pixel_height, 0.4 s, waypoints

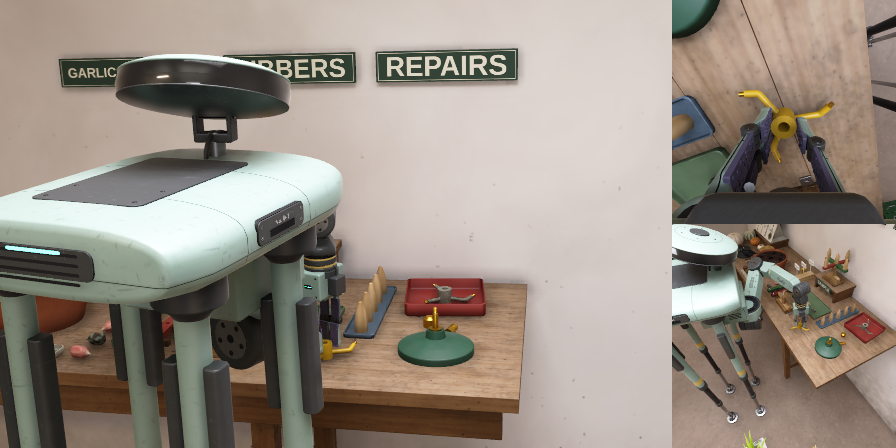R -51 680 1667, 0 100 0, -55 0 -83, 30. Base. Camera 720, -1 26 97, 100 4 0

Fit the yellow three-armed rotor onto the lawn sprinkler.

R329293132500500500470 B500500500
